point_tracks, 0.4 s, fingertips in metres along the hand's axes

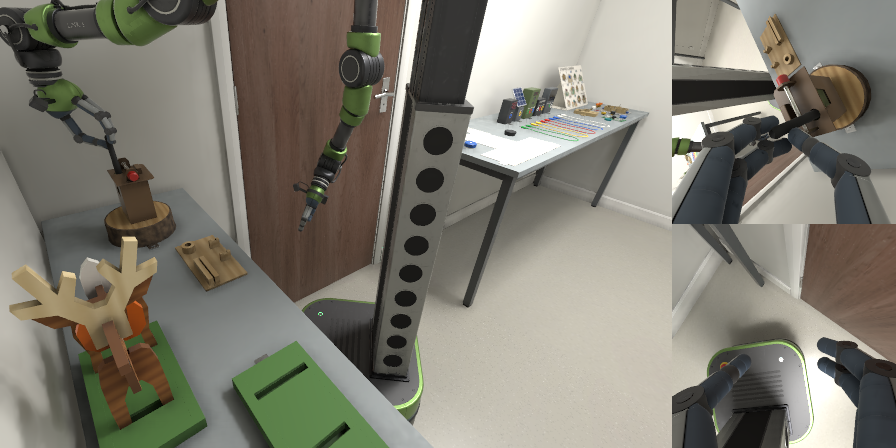R -117 -8 1267, -37 80 47, 16 -45 88, 70, tips 0 -44 145, 12 43 146, -12 43 146. L -524 -193 789, 61 68 41, -80 52 31, 2, tips 0 13 144, 12 -14 147, -12 2 143. Base. Camera 1312, 5 -85 -52
0: (314.4, 193.5, 1.211)
1: (300.3, 226.4, 1.228)
2: (306.1, 215.7, 1.307)
3 thumb: (0.000, -0.044, 0.145)
4 index: (0.012, 0.043, 0.146)
5 middle: (-0.012, 0.043, 0.146)
10: (57.5, 95.1, 0.739)
11: (103.8, 141.6, 0.792)
12: (109.4, 135.9, 0.785)
13 thumb: (0.000, 0.013, 0.144)
14 index: (0.012, -0.014, 0.147)
15 middle: (-0.012, 0.002, 0.143)
base: (0.000, 0.000, 0.000)

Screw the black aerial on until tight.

0: (314.4, 193.5, 1.210)
1: (300.3, 226.5, 1.227)
2: (306.1, 215.7, 1.307)
10: (57.2, 95.0, 0.738)
11: (103.7, 141.5, 0.791)
12: (109.4, 135.7, 0.784)
13 thumb: (0.000, 0.014, 0.144)
14 index: (0.012, -0.013, 0.147)
15 middle: (-0.012, -0.001, 0.144)
